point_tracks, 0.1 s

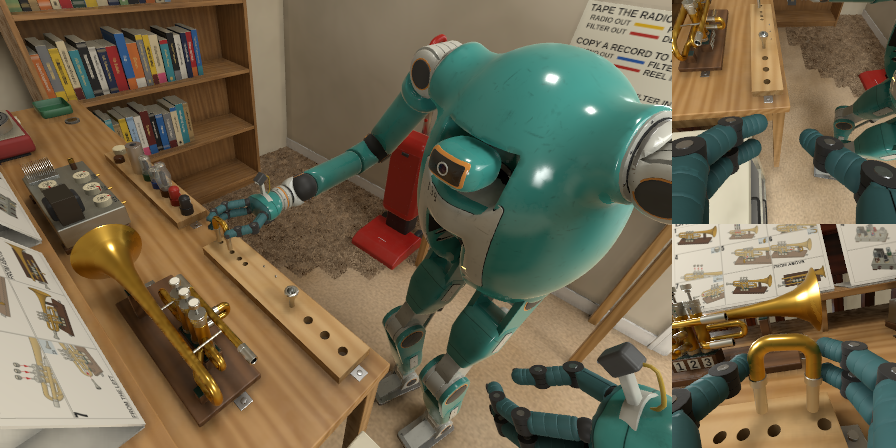R -246 7 781, -69 43 -58, -72 -38 58, 50, tips 0 -33 145, 12 33 146, -12 35 146. L 197 182 396, -50 8 86, 79 -36 49, 28, tips 0 21 146, 12 -21 147, -12 -26 147. Base. Camera 1397, 6 -77 -63
0: (266.1, 204.2, 0.851)
1: (230.5, 232.5, 0.761)
2: (213.1, 220.1, 0.801)
3: (0.000, -0.033, 0.145)
4: (0.012, 0.033, 0.146)
5: (-0.012, 0.035, 0.146)
10: (650.8, 434.4, 0.293)
11: (525.6, 375.9, 0.408)
12: (501.7, 401.2, 0.385)
13: (0.000, 0.021, 0.146)
14: (0.012, -0.021, 0.147)
15: (-0.012, -0.026, 0.147)
base: (0.000, 0.000, 0.000)

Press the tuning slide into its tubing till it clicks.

0: (262.1, 205.2, 0.836)
1: (222.3, 230.3, 0.748)
2: (210.4, 225.0, 0.786)
3: (0.000, -0.009, 0.138)
4: (0.012, 0.014, 0.142)
5: (-0.012, 0.015, 0.142)
10: (650.9, 434.7, 0.292)
11: (525.5, 376.3, 0.408)
12: (501.6, 401.6, 0.384)
14: (0.012, -0.022, 0.147)
